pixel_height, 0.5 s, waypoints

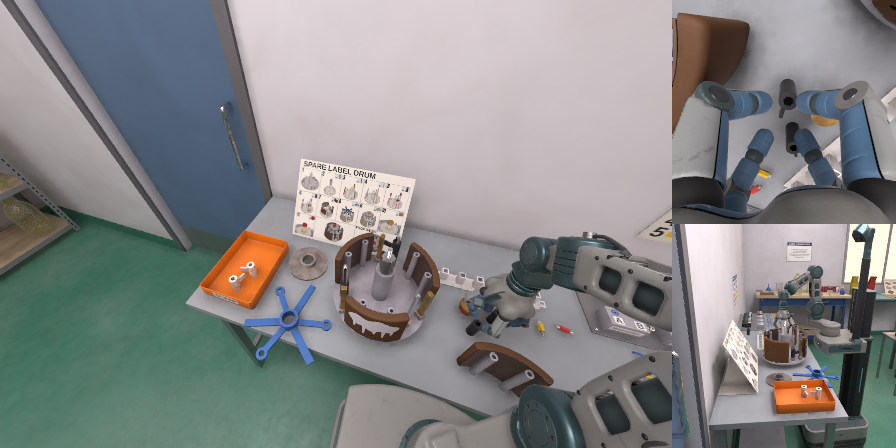R 400 629 278, 0 100 0, 47 1 88, 40, tips 0 -29 157, 30 0 157, 0 29 157, -29 0 157. Base. Camera 740, 0 71 70, 100 0 0

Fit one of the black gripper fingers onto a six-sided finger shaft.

R480320076500503500499t500500500i499500500m500500500r500500500 B500500500
